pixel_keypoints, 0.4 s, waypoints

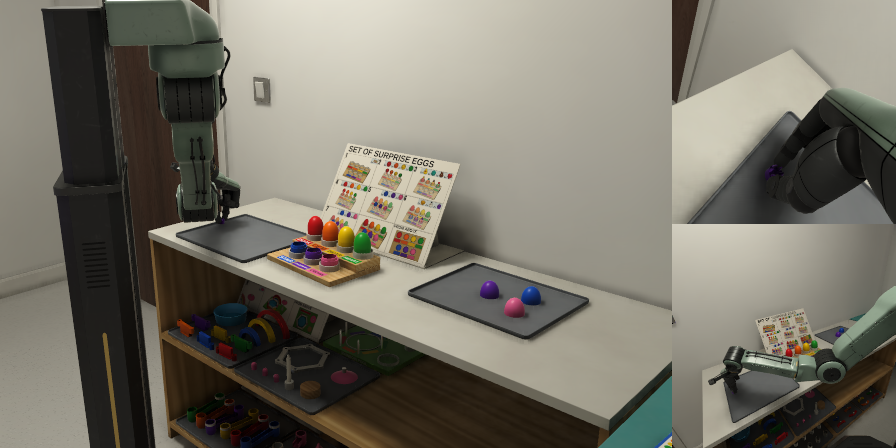R -360 -24 2242, 1 95 31, 54 -27 80, 4, tips 19 38 148, 22 69 150, 8 53 77, -14 50 69. Camera 1468, -1 -95 -31

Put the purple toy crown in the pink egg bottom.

R399427468399485470402483467t502511497i501488496m500501500r500502499
